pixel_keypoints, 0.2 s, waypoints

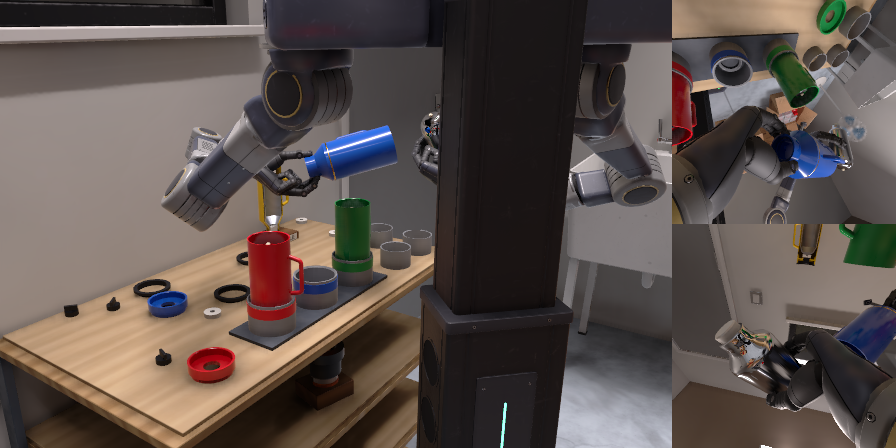R 244 -193 1397, 14 -95 28, -86 3 51, 65, tips 15 6 125, 24 87 126, 6 87 125, -10 43 56, -22 41 51. L -57 -127 1345, 96 -29 -1, -28 -92 -28, 38, tips 15 -20 124, 22 -72 125, 5 -73 125, -10 -43 56, -22 -42 51. Base. Camera 615, -1 -95 -31

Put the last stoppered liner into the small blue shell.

R597440489620370500591371490t504549487i498473496m499473493r500500500l501499501 L423437500471400501477427498t506452479i498527491m501526490r500500500l500500500
